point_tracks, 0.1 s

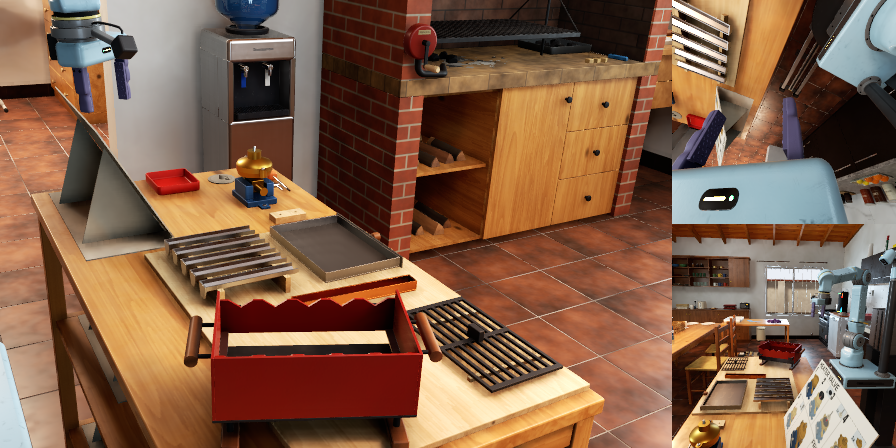R -345 -170 1023, 1 92 40, -39 37 -85, 72. Base. Camera 657, 4 -92 -38
0: (74.9, 12.9, 0.976)
1: (109.2, 94.2, 1.062)
2: (65.0, 109.4, 0.984)
base: (0.000, 0.000, 0.000)

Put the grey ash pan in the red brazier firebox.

0: (74.9, 12.9, 0.975)
1: (109.3, 94.3, 1.062)
2: (65.0, 109.4, 0.984)
base: (-0.001, 0.059, 0.000)
